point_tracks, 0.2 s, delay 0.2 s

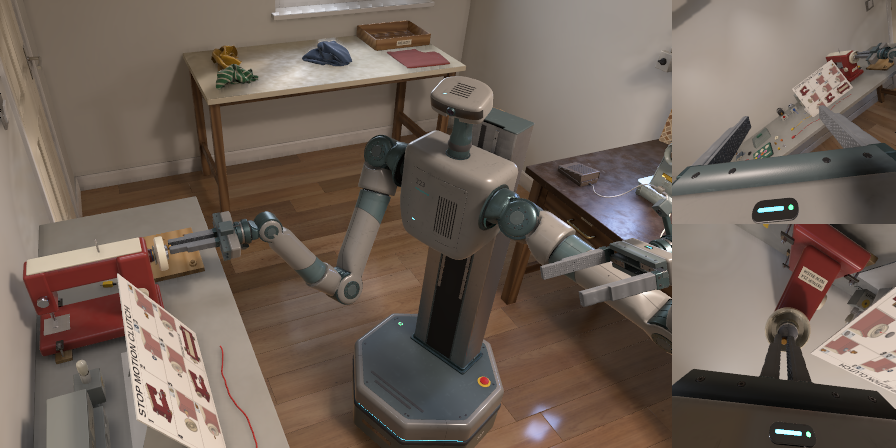R -429 59 1475, -92 20 -33, 35 79 -51, 11. L 395 102 957, -97 26 -3, -9 -22 97, 128. Base. Camera 1149, 3 -81 -59
0: (217.7, 236.0, 1.515)
1: (171.4, 240.6, 1.483)
2: (173.7, 250.0, 1.468)
10: (632.0, 264.3, 0.961)
11: (545.8, 269.7, 1.029)
12: (588.7, 297.4, 0.885)
base: (0.000, 0.000, 0.000)

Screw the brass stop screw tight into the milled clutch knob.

0: (217.1, 236.3, 1.513)
1: (170.4, 239.4, 1.485)
2: (173.5, 251.8, 1.464)
10: (631.6, 264.4, 0.961)
11: (545.5, 269.9, 1.029)
12: (588.3, 297.5, 0.885)
